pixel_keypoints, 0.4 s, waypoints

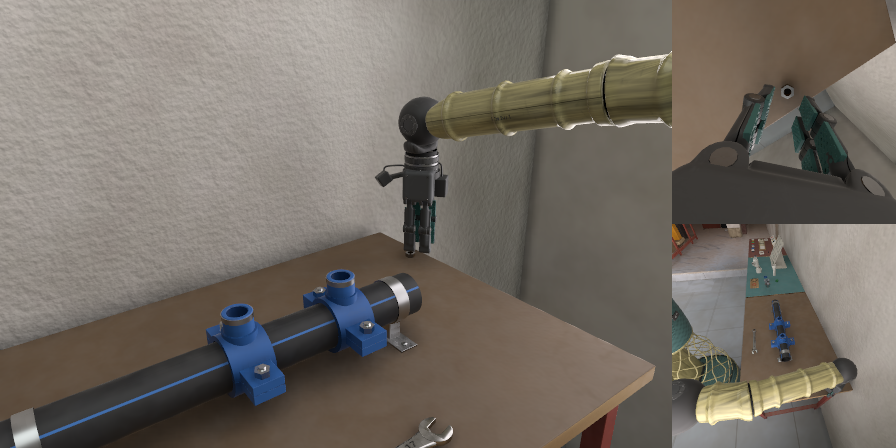R 165 28 1021, 4 93 38, 34 -37 87, 36. Camera 453, -4 -93 -37

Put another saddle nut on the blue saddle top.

R583438508583532508581517506
